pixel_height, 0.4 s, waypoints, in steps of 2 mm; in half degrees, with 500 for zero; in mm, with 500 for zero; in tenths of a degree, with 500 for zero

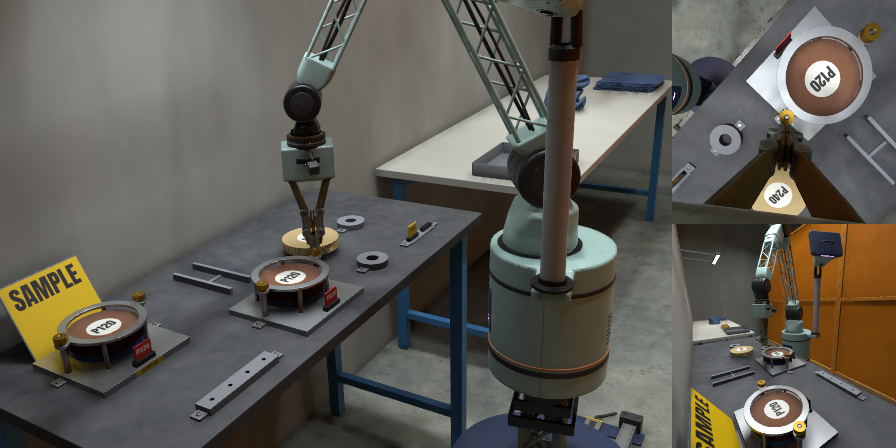R -94 665 1605, 0 100 0, -100 0 -6, 0. Base. Camera 1619, -2 36 93, 100 6 0

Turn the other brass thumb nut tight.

R314241477 B500500499
